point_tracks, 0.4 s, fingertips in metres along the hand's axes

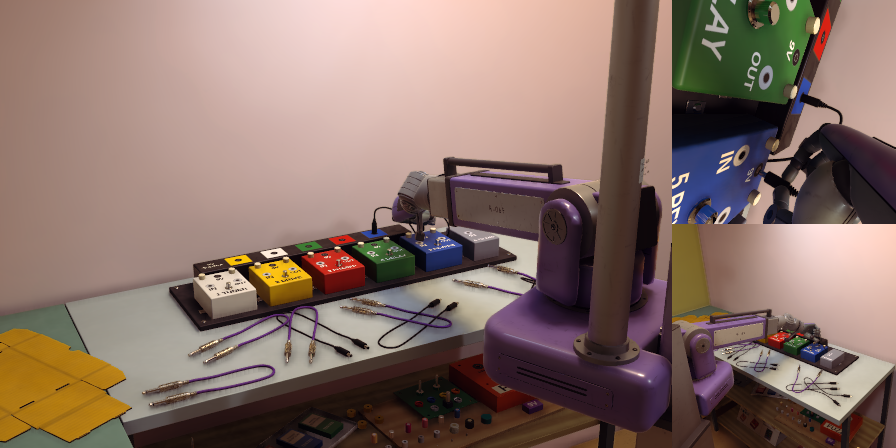R 205 -6 2081, 61 24 75, -77 0 63, 0, tips 20 37 104, 19 58 104, 7 32 70, -8 29 64, -17 31 56. Base. Camera 797, -2 -94 -34
0: (393.9, 207.4, 1.991)
1: (426.6, 220.6, 2.075)
2: (419.4, 220.6, 2.088)
3 thumb: (0.020, 0.037, 0.104)
4 index: (0.019, 0.058, 0.104)
5 middle: (0.007, 0.032, 0.070)
6 ring: (-0.008, 0.029, 0.064)
7 little: (-0.017, 0.031, 0.056)
base: (0.000, 0.000, 0.000)

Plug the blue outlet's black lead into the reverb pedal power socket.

0: (393.7, 210.5, 1.993)
1: (426.3, 223.6, 2.077)
2: (419.2, 223.6, 2.089)
3 thumb: (0.019, 0.046, 0.099)
4 index: (0.021, 0.049, 0.098)
5 middle: (0.007, 0.033, 0.070)
6 ring: (-0.008, 0.029, 0.063)
7 little: (-0.017, 0.031, 0.057)
